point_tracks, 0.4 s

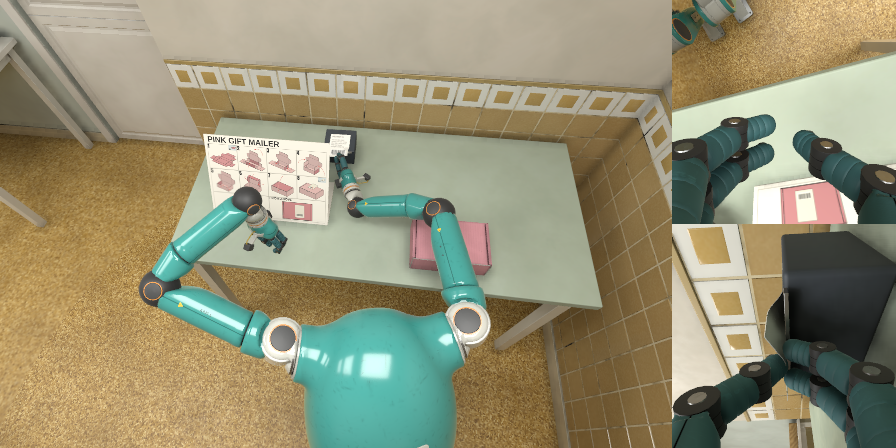R 13 -249 1420, -26 -82 50, 4 51 86, 0, tips 0 -6 145, 12 7 146, -12 7 146. L -188 62 1135, 13 50 85, -89 -33 32, 12, tips 0 15 146, 12 -14 147, -12 -14 147. Base. Camera 1174, -3 -51 -86
0: (347.3, 181.0, 1.360)
1: (338.4, 154.5, 1.412)
2: (338.5, 158.1, 1.429)
3: (0.000, -0.006, 0.145)
4: (0.012, 0.007, 0.146)
5: (-0.012, 0.007, 0.146)
10: (260.1, 223.4, 1.032)
11: (267.5, 241.8, 1.140)
12: (276.4, 245.5, 1.130)
13: (0.000, 0.015, 0.146)
14: (0.012, -0.014, 0.147)
15: (-0.012, -0.014, 0.147)
base: (0.000, 0.000, 0.000)

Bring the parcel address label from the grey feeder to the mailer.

0: (347.1, 182.3, 1.347)
1: (338.1, 155.5, 1.398)
2: (338.2, 159.1, 1.415)
3: (0.000, 0.003, 0.140)
4: (0.012, 0.000, 0.143)
5: (-0.012, 0.001, 0.144)
10: (260.1, 223.5, 1.032)
11: (267.5, 241.9, 1.140)
12: (276.4, 245.5, 1.130)
